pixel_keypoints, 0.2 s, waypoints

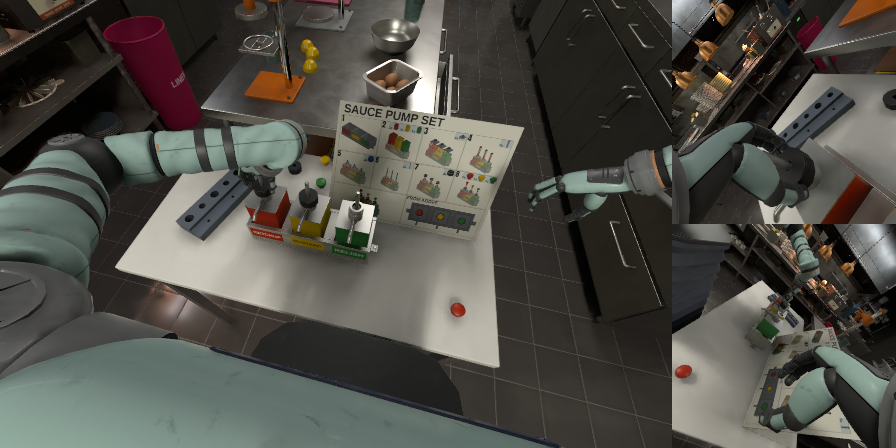R 396 -23 504, 0 53 85, -88 -40 26, 44, tips 12 11 105, 18 67 106, 3 67 106. L -180 -91 663, 0 53 85, 92 33 -21, 41, tips 13 -12 105, 20 -67 105, 5 -65 106. Base. Head 14 57. Camera 704, 0 -53 -85

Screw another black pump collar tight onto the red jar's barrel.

R767411502734492500694469503t500500500i500500500m500500500 L412386501433447503417438498t499495500i500501500m500503500 B500500500 E499500
